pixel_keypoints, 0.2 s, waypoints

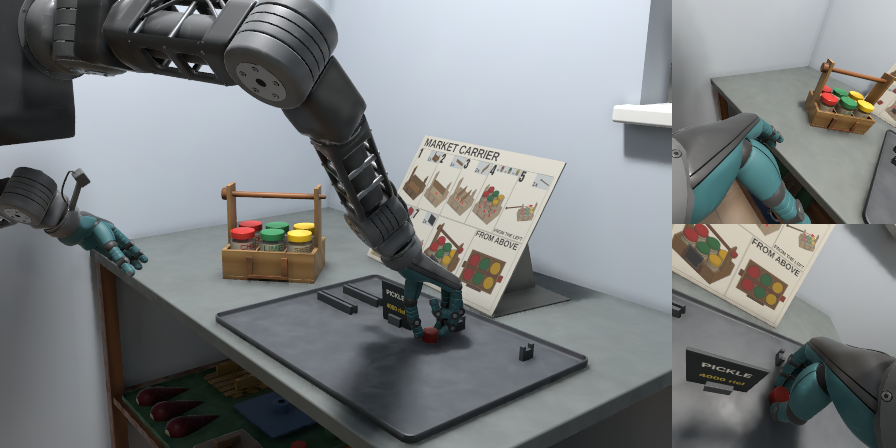R 152 167 1155, -1 97 24, 96 -6 28, 22, tips 15 27 125, 24 63 126, 7 64 126, -10 40 66. L -359 73 1279, 69 71 15, 11 10 -99, 96, tips 15 12 123, 21 -106 124, 4 -106 125, -13 -107 122. Base. Camera 474, 0 -97 -25

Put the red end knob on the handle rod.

R596547500585654502601652498t499502500i500496500m500498500r500500500 L250488500 B500500500
